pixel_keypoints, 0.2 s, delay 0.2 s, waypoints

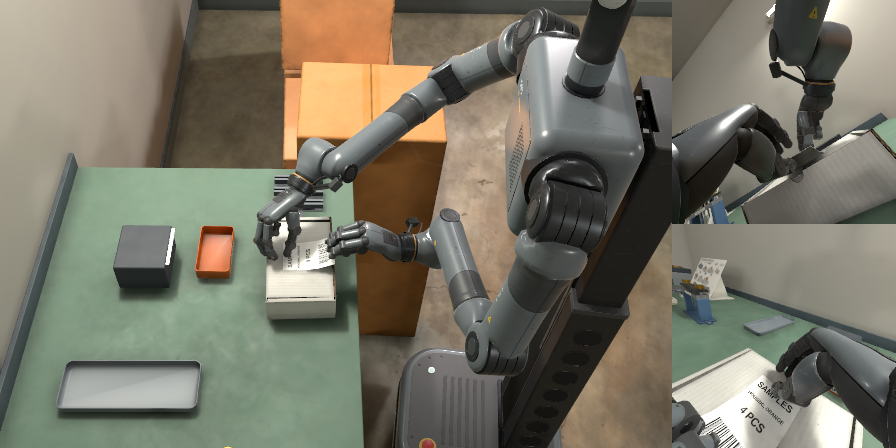R -120 59 1572, 1 96 30, -90 14 -42, 16, tips 18 31 124, 25 63 125, 6 65 126, -13 40 67. L -1 50 1569, -90 34 28, 43 52 74, 16, tips 17 -31 124, 25 -63 125, 6 -63 125, -14 -63 121. Base. Camera 1332, 3 -64 -77

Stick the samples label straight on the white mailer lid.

R441462504452539506434544504t494496500i500500500m500499499r500500500 L548507500500539499494528503t500500500i499501499m500501500r500501500 B500500500
